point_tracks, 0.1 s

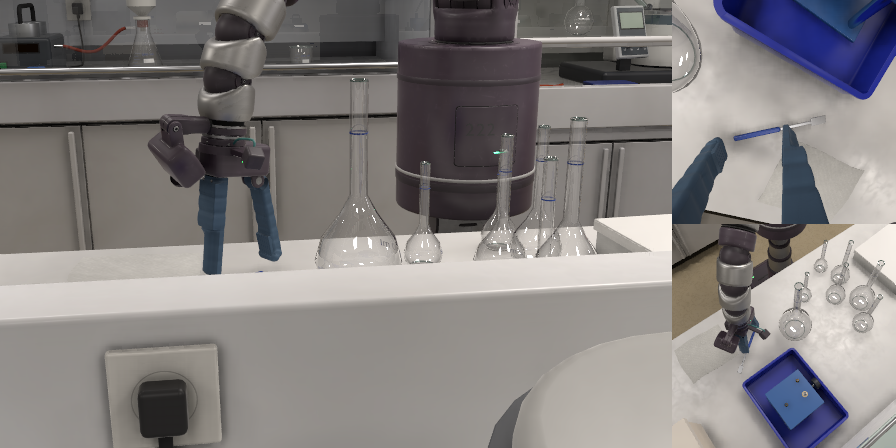R -179 62 1184, -9 98 19, -71 7 -70, 94. Camera 439, 0 -96 -29
0: (219.7, 185.1, 1.161)
1: (245.0, 261.1, 1.224)
2: (181.7, 269.3, 1.144)

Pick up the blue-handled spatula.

0: (222.1, 194.7, 1.165)
1: (246.1, 270.2, 1.228)
2: (183.5, 278.4, 1.147)
